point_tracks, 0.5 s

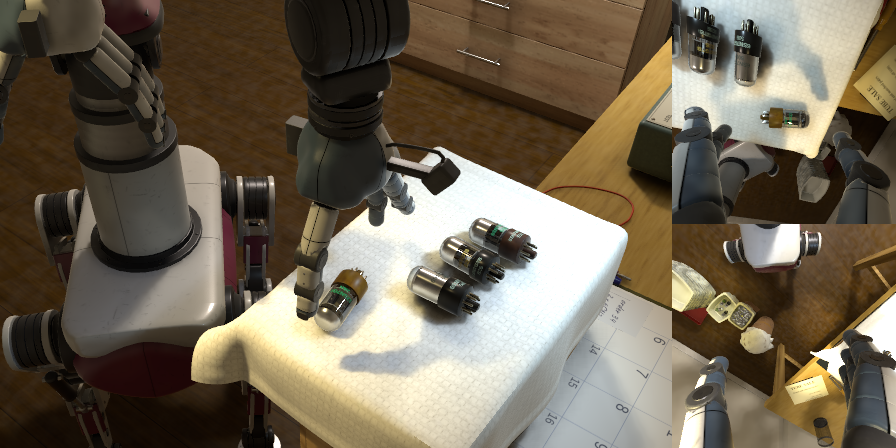R -243 -92 696, 0 75 66, 99 -9 11, 126, tips 0 -75 145, 23 74 147, 0 74 147, -23 74 147. L 8 27 694, 0 75 66, -48 58 -66, 119, tips 0 68 146, 23 -90 139, 0 -69 147, -23 -92 138. Camera 717, 0 -75 -66
0: (40.7, 1.6, 0.616)
1: (-8.0, 129.5, 0.688)
2: (153.5, 117.9, 0.703)
3: (0.000, -0.075, 0.145)
4: (0.023, 0.074, 0.147)
5: (0.000, 0.074, 0.147)
6: (-0.023, 0.074, 0.147)
10: (344.1, 146.2, 0.615)
11: (305.5, 300.8, 0.648)
12: (376.0, 210.2, 0.740)
13: (0.000, 0.068, 0.146)
14: (0.023, -0.090, 0.139)
15: (0.000, -0.069, 0.147)
16: (-0.023, -0.092, 0.138)

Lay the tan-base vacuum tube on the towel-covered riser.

0: (40.3, 1.1, 0.616)
1: (-8.3, 129.2, 0.688)
2: (153.2, 117.5, 0.703)
10: (324.9, 67.6, 0.591)
11: (283.5, 234.7, 0.622)
12: (362.8, 145.3, 0.719)
13: (0.000, 0.075, 0.145)
14: (0.023, -0.100, 0.131)
15: (0.000, -0.074, 0.147)
16: (-0.023, -0.100, 0.132)
